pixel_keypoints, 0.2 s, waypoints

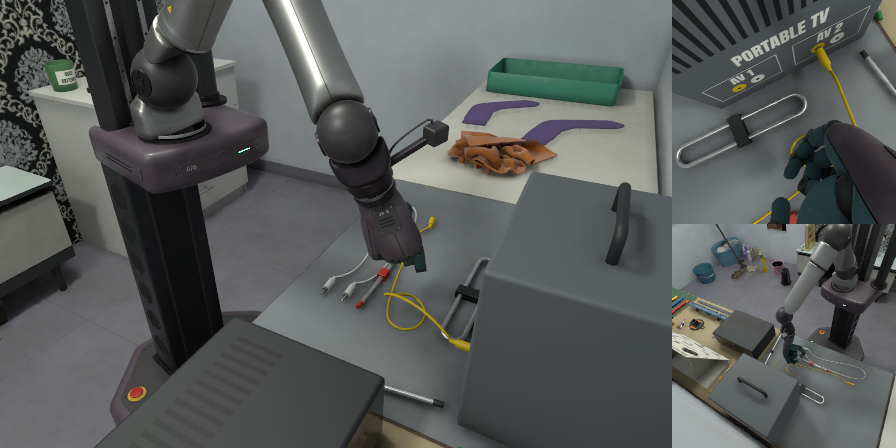R 121 27 740, 31 20 93, 26 93 -28, 9, tips 17 30 106, 18 65 108, 6 44 74, -10 40 66, -21 39 59. Base. Camera 522, -2 -86 -52

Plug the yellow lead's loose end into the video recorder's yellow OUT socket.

R571475563575501554581519554t499500500i500500500m500500500r500500500l500500500 B500500500
